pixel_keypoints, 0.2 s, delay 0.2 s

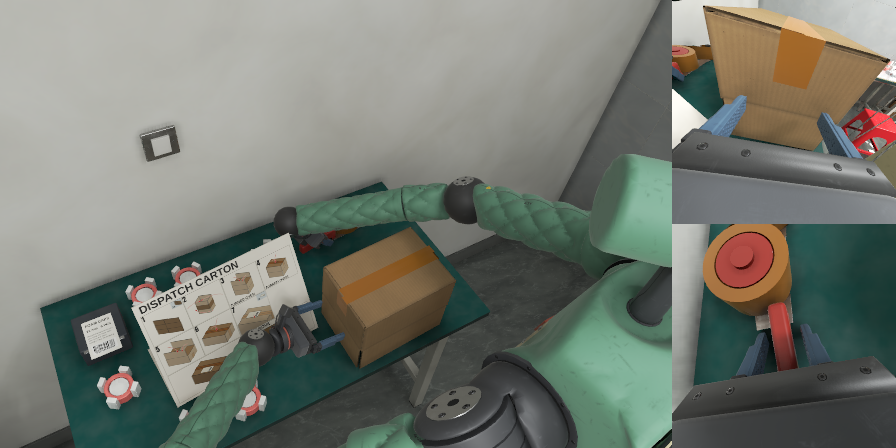R -38 41 1753, 45 22 86, 62 61 -49, 46. L -18 247 1432, 82 -21 54, 53 66 -54, 100. Base. Camera 1375, 5 -65 -75

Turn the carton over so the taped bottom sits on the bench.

R467503496481506496493526496 L452664501 B500500500
